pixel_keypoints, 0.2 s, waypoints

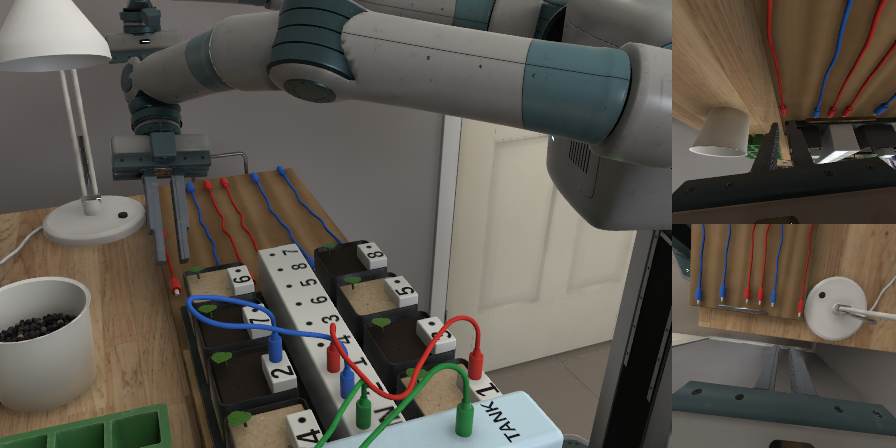R -333 -183 1209, 4 93 36, -95 15 -29, 19. L -218 40 867, 18 94 -29, 93 -7 36, 19. Base. Camera 520, -1 -89 -46

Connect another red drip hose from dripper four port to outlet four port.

R311252500 L325427502352546503323552504 B500500500
